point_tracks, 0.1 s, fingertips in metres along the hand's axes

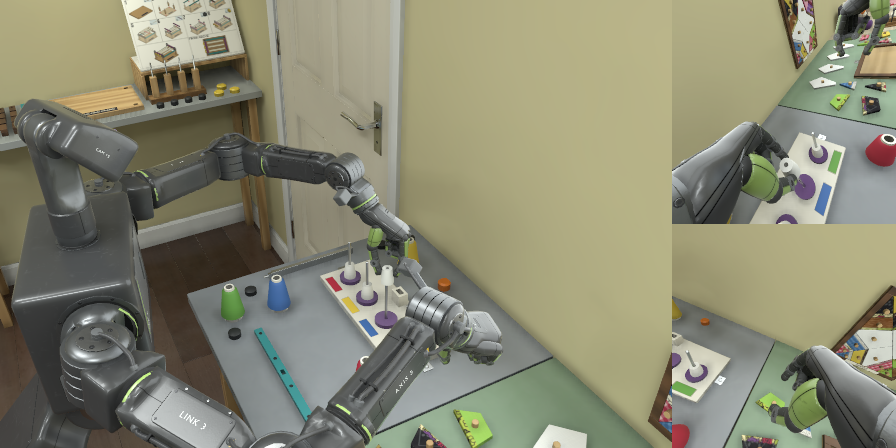R 208 214 1089, -9 64 76, 91 -25 32, 23, tips 15 20 124, 15 73 125, 7 43 74, -10 40 66, -22 39 59. L 108 95 1349, -4 95 30, -97 -11 21, 10, tips 15 -28 124, 15 -64 126, 6 -44 66, -10 -42 59, -21 -40 53. Base. Camera 978, -3 -84 -55
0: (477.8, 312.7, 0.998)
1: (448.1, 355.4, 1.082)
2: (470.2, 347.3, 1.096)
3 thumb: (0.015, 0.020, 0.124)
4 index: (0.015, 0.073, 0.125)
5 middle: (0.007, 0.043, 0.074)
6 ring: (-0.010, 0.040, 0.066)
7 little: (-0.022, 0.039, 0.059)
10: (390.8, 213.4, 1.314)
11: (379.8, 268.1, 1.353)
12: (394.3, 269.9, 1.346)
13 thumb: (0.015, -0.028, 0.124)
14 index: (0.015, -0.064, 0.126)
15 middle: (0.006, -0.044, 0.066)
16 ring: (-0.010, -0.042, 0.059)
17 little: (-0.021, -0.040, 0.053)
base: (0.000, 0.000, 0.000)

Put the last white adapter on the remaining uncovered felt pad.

0: (477.9, 312.7, 0.998)
1: (448.1, 355.5, 1.082)
2: (470.4, 347.3, 1.096)
3 thumb: (0.016, 0.020, 0.124)
7 little: (-0.021, 0.039, 0.060)
10: (390.7, 215.5, 1.317)
11: (382.2, 270.3, 1.354)
12: (391.7, 271.5, 1.350)
13 thumb: (0.015, -0.034, 0.123)
14 index: (0.016, -0.058, 0.124)
17 little: (-0.021, -0.040, 0.054)
